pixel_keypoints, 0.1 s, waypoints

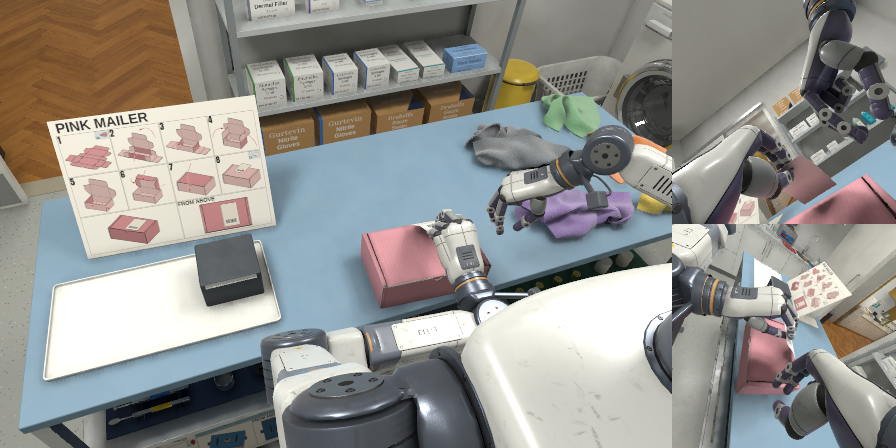R 338 2 924, -2 68 73, -97 -18 15, 15, tips 15 32 121, 27 62 128, 5 62 127, -10 41 58, -22 41 53. L 209 4 915, -23 -32 92, 10 93 35, 0, tips 15 -41 124, 24 -53 125, 7 -53 125, -10 -43 56, -22 -42 51. Base. Camera 833, 1 -68 -74

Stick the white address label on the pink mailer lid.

R650412533650479534620480526t500488502i497513499m501512500r500499507l500499504 L637557512606531511606512509t501495497i499503498m499504498r500500500l500500500 B500500500
